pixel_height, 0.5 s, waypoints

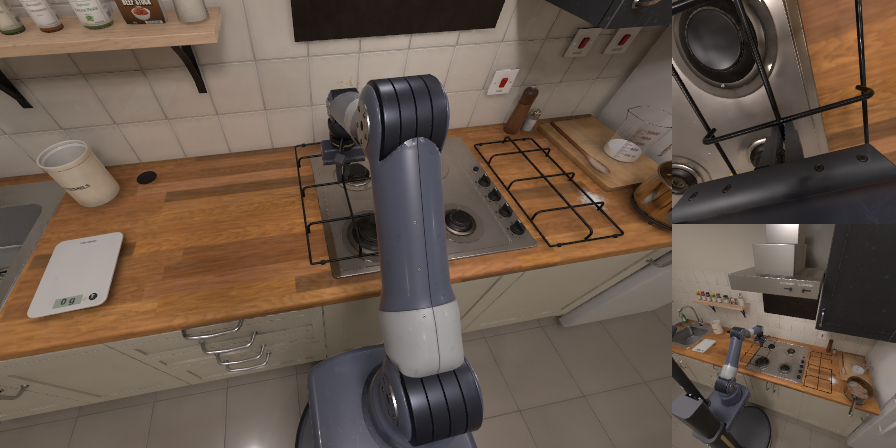R 18 577 619, 0 100 1, -99 0 -17, 6. Base. Head -10 52. Camera 675, 0 79 62, 100 0 0

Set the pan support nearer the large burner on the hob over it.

R365172098500501500494 B500500500
